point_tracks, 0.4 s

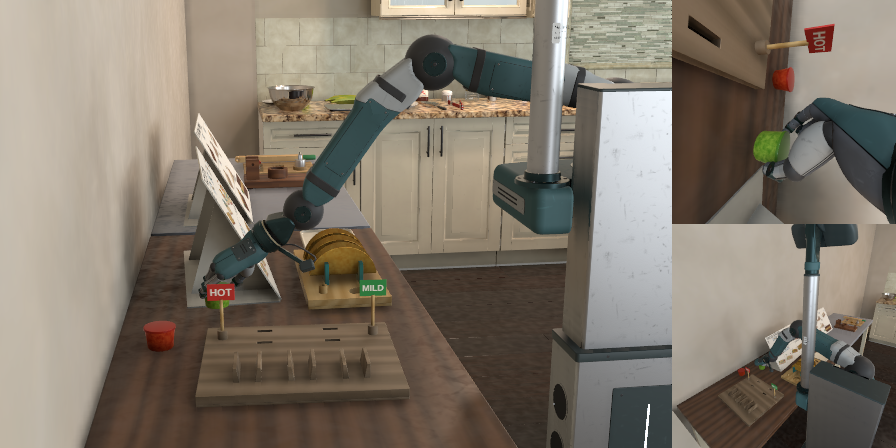R -230 127 1668, -44 60 67, -75 16 -64, 31, tips 15 14 124, 15 76 125, 6 44 65. Base. Camera 597, -1 -97 -25
0: (239.0, 253.3, 1.587)
1: (227.1, 286.2, 1.684)
2: (204.9, 291.7, 1.651)
3: (0.015, 0.014, 0.124)
4: (0.015, 0.076, 0.125)
5: (0.006, 0.044, 0.065)
base: (0.000, 0.000, 0.000)

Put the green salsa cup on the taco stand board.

0: (287.6, 238.5, 1.612)
1: (272.5, 272.1, 1.706)
2: (256.9, 275.7, 1.684)
3: (0.015, 0.021, 0.123)
4: (0.015, 0.070, 0.125)
